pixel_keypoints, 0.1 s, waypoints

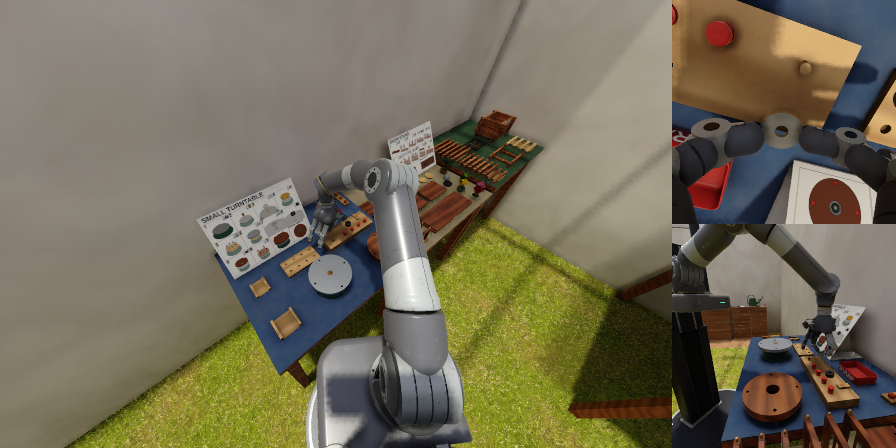R -40 28 1084, 0 66 75, -59 61 -53, 25, tips 0 -27 158, 30 95 176, 0 21 160, -30 95 176. Base. Camera 1703, 0 -66 -75

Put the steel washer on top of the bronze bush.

R490486438493510440489516446t500503498i500500500m500494498r500500500
